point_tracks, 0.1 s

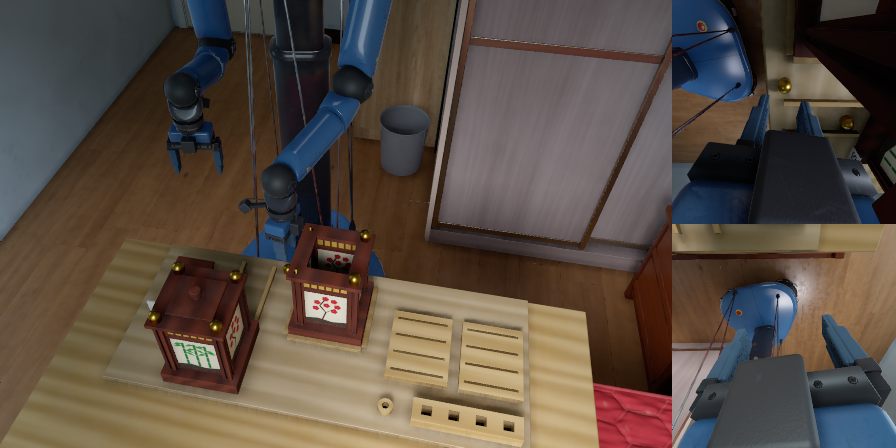R -339 -142 1457, 0 69 72, -100 -2 2, 94. L -122 60 1433, 1 69 73, -37 68 -64, 38. Base. Camera 1940, 0 -69 -72
0: (189.4, 126.3, 1.371)
1: (220.9, 166.1, 1.456)
2: (175.2, 165.2, 1.458)
10: (281.3, 213.1, 1.346)
11: (279.9, 256.1, 1.414)
12: (290.1, 239.4, 1.451)
base: (0.000, 0.000, 0.000)

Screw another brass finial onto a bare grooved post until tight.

0: (189.4, 126.5, 1.371)
1: (220.9, 166.2, 1.456)
2: (175.2, 165.3, 1.459)
10: (282.1, 220.0, 1.361)
11: (280.5, 262.3, 1.429)
12: (290.6, 245.8, 1.466)
